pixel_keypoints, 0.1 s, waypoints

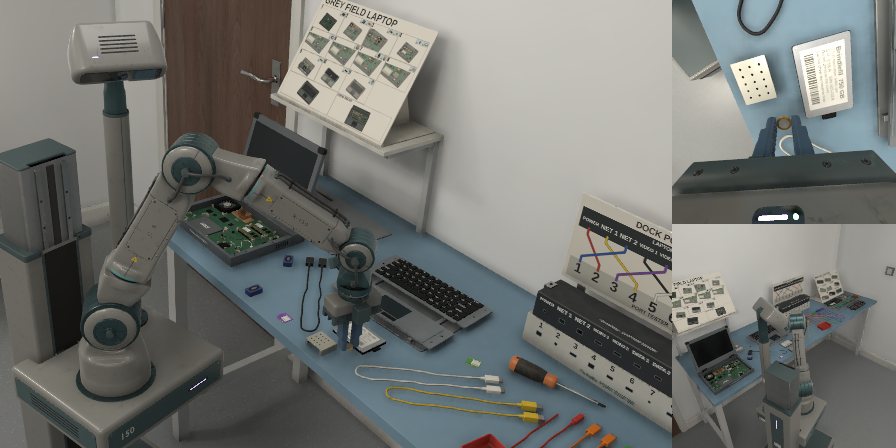R 26 244 1578, -7 87 49, 86 -20 47, 19. Base. Camera 1013, 8 -87 -48

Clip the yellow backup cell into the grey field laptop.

R517603500504677501518671499 B500500501
